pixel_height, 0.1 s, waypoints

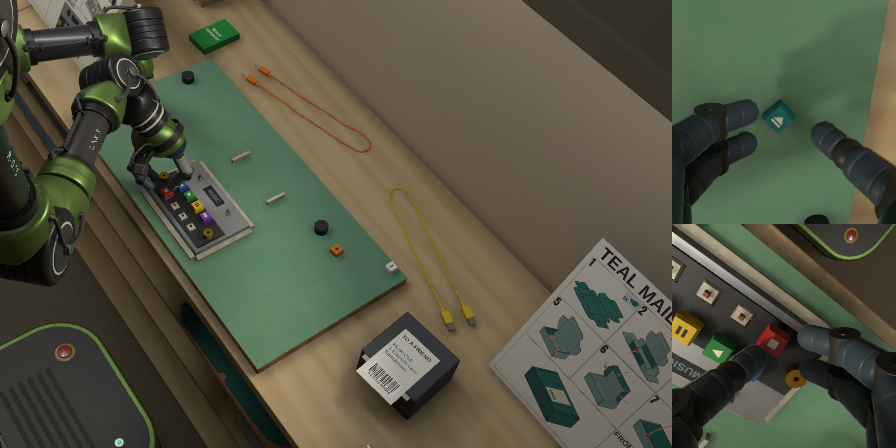R -194 1134 908, -3 100 1, -98 -3 18, 19, tips 0 -19 146, 12 17 147, -12 17 147. L -265 1160 1128, 0 100 0, -51 0 86, 33, tips 0 26 146, 12 -24 147, -12 -24 147. Base. Camera 1215, 8 80 59, 99 -10 0

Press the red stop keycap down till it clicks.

R152176085501500510499t500500500i500499500m500500500 L139099055500501500501t500500500i500500500m500500500 B500500500
